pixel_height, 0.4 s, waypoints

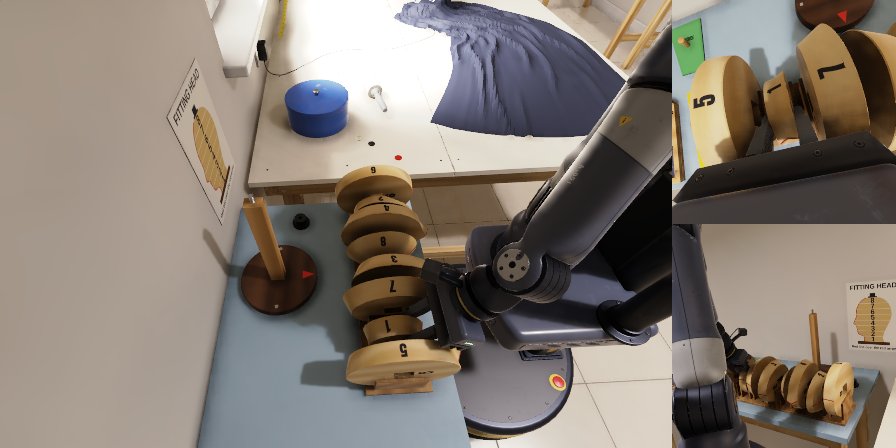R 109 552 200, -57 82 -2, -5 -1 100, 31. Base. Camera 627, -3 79 61, 100 3 0

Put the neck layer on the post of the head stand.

R411321104500500500489 B500500500
